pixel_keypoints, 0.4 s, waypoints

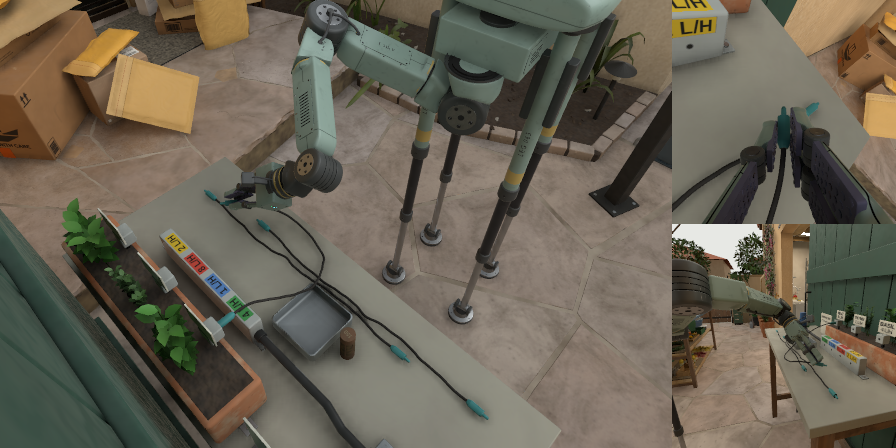R -216 -52 1053, -75 19 64, -5 -97 23, 11. Base. Camera 1709, 0 -62 -78

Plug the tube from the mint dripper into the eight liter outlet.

R445460494405504473402491468 B500500500
